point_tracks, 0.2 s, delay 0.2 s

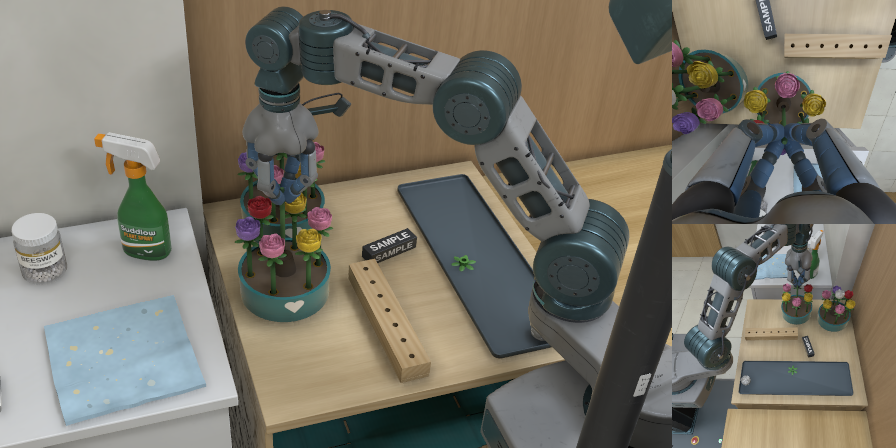R -84 -53 1392, -2 77 63, -44 56 -70, 3, tips 0 -11 158, 11 0 158, 0 12 158, -11 0 158. Base. Camera 1059, 2 -78 -63
0: (279.4, 124.1, 1.316)
1: (284.7, 185.1, 1.400)
2: (277.5, 193.1, 1.384)
3: (0.000, -0.011, 0.158)
4: (0.011, 0.000, 0.158)
5: (0.000, 0.012, 0.158)
6: (-0.011, 0.000, 0.158)
base: (0.000, 0.000, 0.000)

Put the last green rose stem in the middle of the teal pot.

0: (280.6, 129.5, 1.321)
1: (285.4, 190.3, 1.404)
2: (279.1, 197.4, 1.390)
3: (-0.001, -0.006, 0.155)
4: (0.004, 0.000, 0.155)
5: (-0.002, 0.002, 0.154)
6: (-0.006, 0.000, 0.155)
